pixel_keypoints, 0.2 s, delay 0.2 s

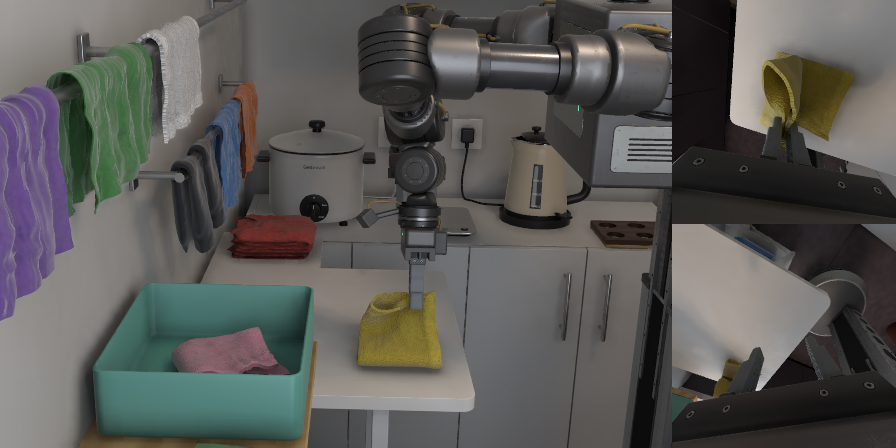R 156 -14 1774, -2 100 -1, 78 2 63, 60. L 126 122 1449, -3 99 11, 1 -11 99, 8. Base. Camera 645, 1 -95 -30

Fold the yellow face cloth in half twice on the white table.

R580396500 L578509531575619520577621517 B500500500
